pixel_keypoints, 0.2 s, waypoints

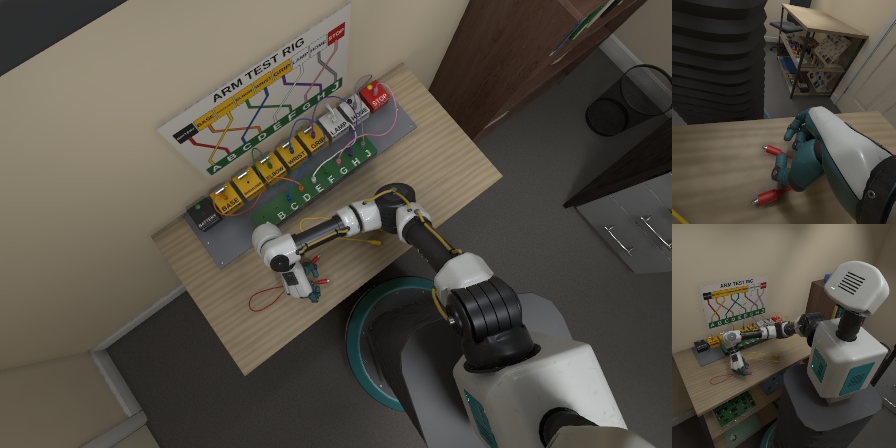R -51 163 1055, 43 11 90, 14 97 -18, 11, tips 17 28 107, 18 65 108, 6 43 74, -10 40 67, -22 39 60. Base. Camera 1096, 1 -19 -98

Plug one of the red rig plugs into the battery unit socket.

R464585525484577521486590523t500500500m499500500r500500499l500500500 B500500500
